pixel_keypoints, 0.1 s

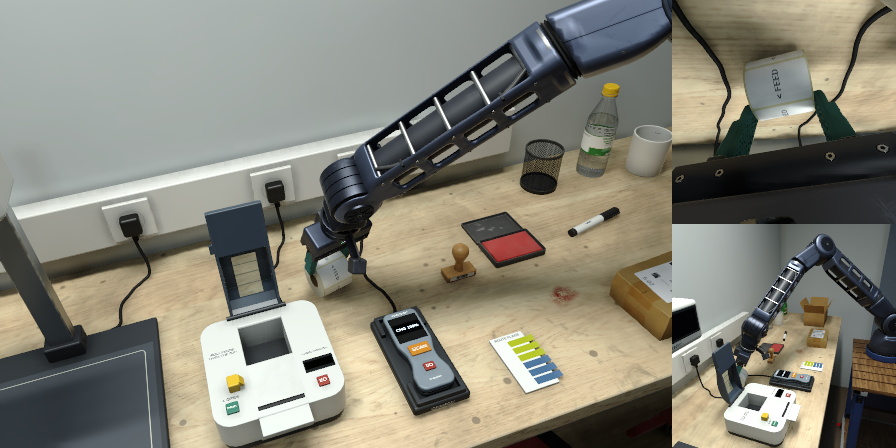R -16 65 1029, -17 52 84, -83 38 -40, 64. Camera 756, -6 -78 -62

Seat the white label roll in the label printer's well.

R502496495507536493473559497
